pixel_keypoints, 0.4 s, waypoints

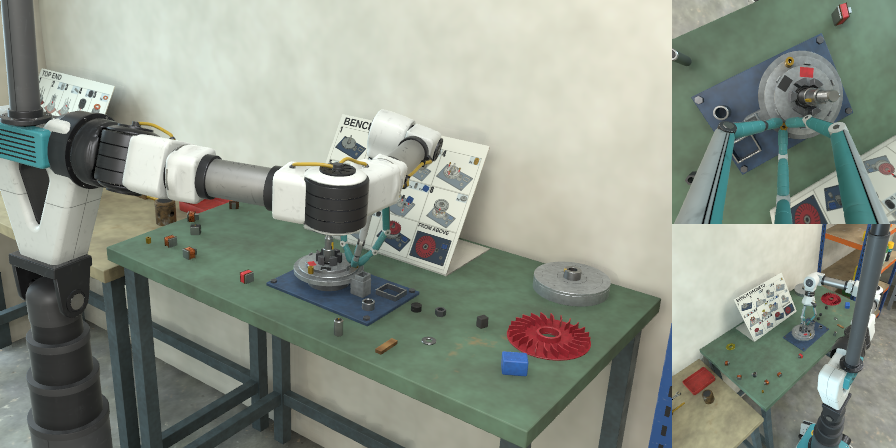R 41 76 1722, -23 88 42, 11 -41 91, 7, tips 0 -9 199, 8 5 199, -10 4 199. Base. Camera 791, 1 -92 -38

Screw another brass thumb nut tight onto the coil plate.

R532476499520557498518545501t500499500i501501500m499500500 B500500500
